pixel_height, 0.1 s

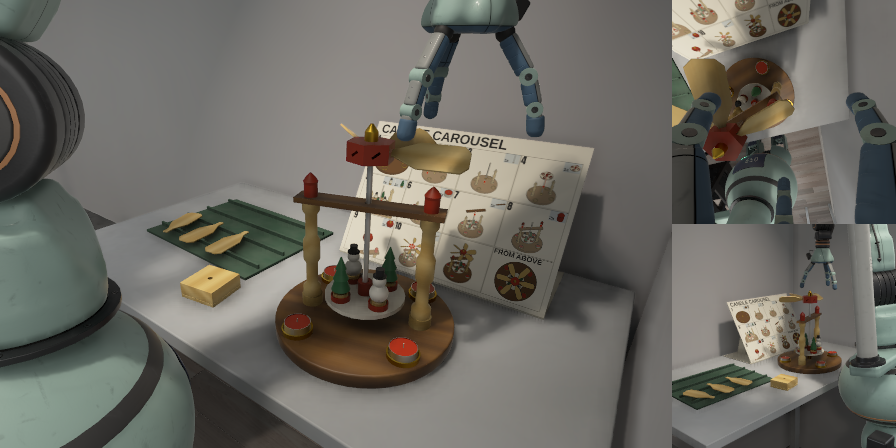R 137 82 485, 0 100 0, 15 0 -99, 142, tips 0 -82 147, 71 41 147, -71 41 147. Base. Camera 399, 0 40 92, 100 -1 0

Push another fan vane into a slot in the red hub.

R442117316500500500483t500513500i490494500m510494500 B500500500
